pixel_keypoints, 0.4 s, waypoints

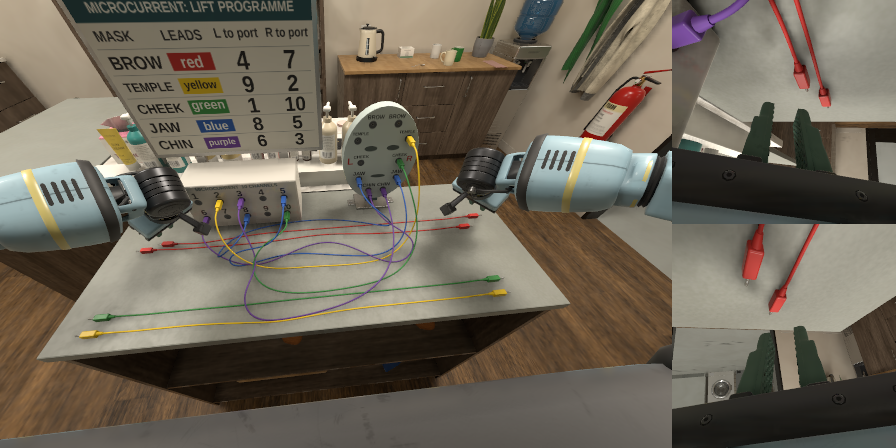R 391 -57 634, 50 23 83, -62 -58 53, 21. L -432 10 576, -57 32 76, -44 65 -61, 21. Base. Camera 486, 0 -68 -73

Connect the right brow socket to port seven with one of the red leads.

R641445504648475502634463502 L327479504320514503334498503 B500500500
